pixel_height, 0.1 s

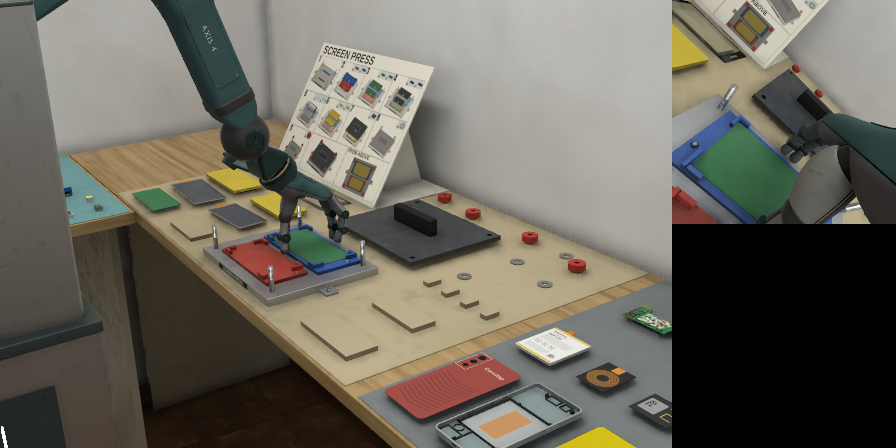R -62 534 1302, 1 100 1, 85 -1 53, 82, tips 15 -2 124, 21 95 125, 4 94 125. Base. Camera 568, -1 36 93, 100 3 0

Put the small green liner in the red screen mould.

R310238036500500500499t500500500m500501500 B500500500
